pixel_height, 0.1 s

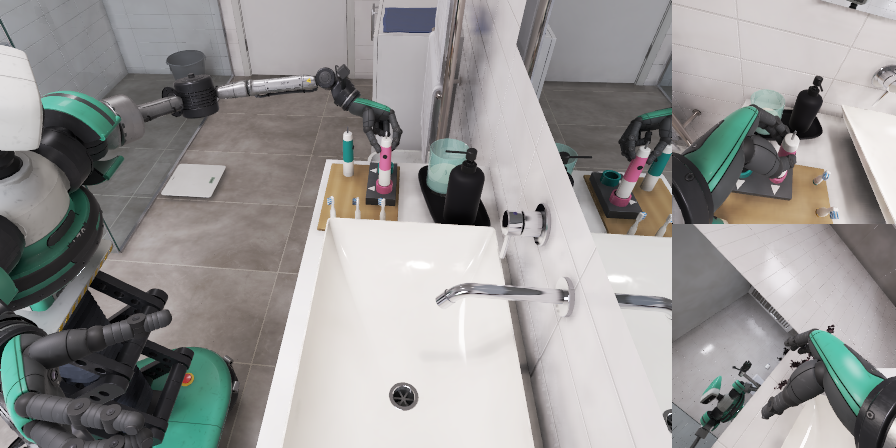R -169 338 196, 99 -1 17, 16 -22 -96, 96, tips 15 -12 123, 21 106 124, 4 106 125, -13 107 122, -28 104 102. L 101 635 958, 20 68 -70, -96 0 -26, 20, tips 15 -27 124, 24 -61 126, 6 -62 125, -10 -43 56, -22 -42 51. Base. Camera 791, -2 68 73, 100 4 0

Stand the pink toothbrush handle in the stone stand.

R144366453 L385149144500500500485t503476492i498514495m500511495r500500500l500500500 B500500500
